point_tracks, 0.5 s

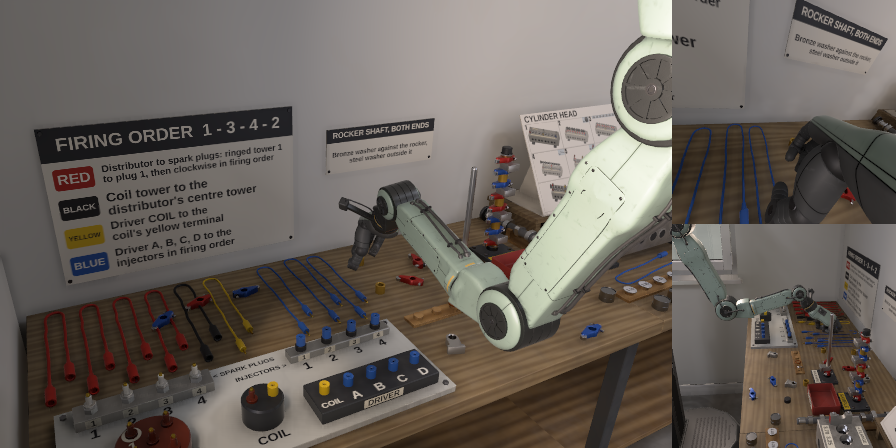R 40 87 1306, -36 83 43, 14 -40 90, 22, tips 22 28 129, 22 85 130, 8 52 89, -13 48 80. Base. Camera 1501, 2 -91 -41
0: (371.8, 217.4, 1.254)
1: (350.9, 263.9, 1.287)
2: (352.9, 255.7, 1.325)
3: (0.022, 0.028, 0.129)
4: (0.022, 0.085, 0.130)
5: (0.008, 0.052, 0.089)
6: (-0.013, 0.048, 0.080)
base: (0.000, 0.000, 0.000)

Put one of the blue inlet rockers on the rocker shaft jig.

0: (371.9, 217.2, 1.251)
1: (350.9, 263.8, 1.284)
2: (352.9, 255.5, 1.322)
3: (0.023, 0.027, 0.129)
5: (0.008, 0.052, 0.090)
base: (0.000, 0.000, 0.225)
